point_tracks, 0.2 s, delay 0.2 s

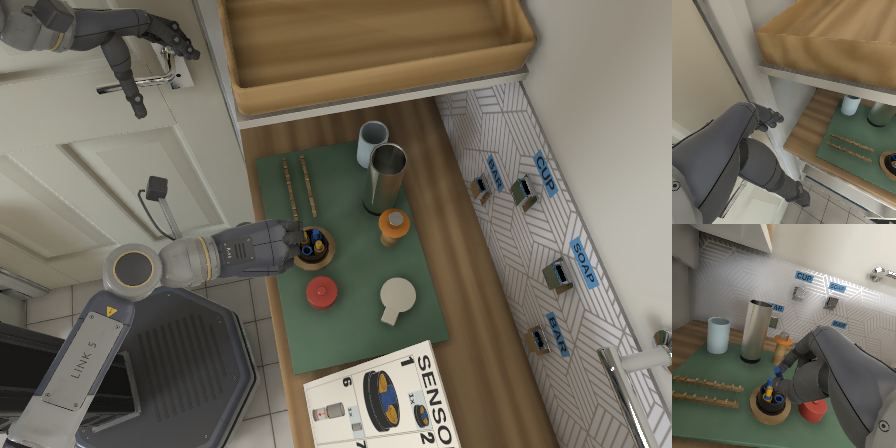R -71 8 722, 40 -11 91, 90 -14 -41, 0, tips 15 36 125, 16 58 125, 6 44 69, -10 41 61, -22 40 55. L -241 -203 661, 36 54 76, -49 80 -34, 96, tips 15 12 123, 21 -106 124, 4 -106 125, -13 -107 122, -28 -104 102. Base. Camera 786, 2 -37 -93
0: (244.2, 239.2, 0.613)
1: (283.2, 229.3, 0.726)
2: (294.4, 227.5, 0.718)
3: (0.015, 0.036, 0.125)
4: (0.016, 0.058, 0.125)
5: (0.006, 0.044, 0.069)
6: (-0.010, 0.041, 0.061)
7: (-0.022, 0.040, 0.055)
10: (101.8, 2.5, 0.570)
11: (138.5, 108.5, 0.641)
12: (189.0, 51.1, 0.681)
13: (0.015, 0.012, 0.123)
14: (0.021, -0.106, 0.124)
15: (0.004, -0.106, 0.125)
16: (-0.013, -0.107, 0.122)
17: (-0.028, -0.104, 0.102)
base: (0.000, 0.000, 0.000)

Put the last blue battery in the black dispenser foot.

0: (256.8, 265.6, 0.626)
1: (293.5, 238.4, 0.735)
2: (304.4, 243.6, 0.730)
3: (0.016, 0.042, 0.123)
4: (0.017, 0.054, 0.124)
7: (-0.021, 0.040, 0.055)
10: (102.0, 2.5, 0.570)
11: (138.6, 108.5, 0.641)
12: (189.1, 51.1, 0.681)
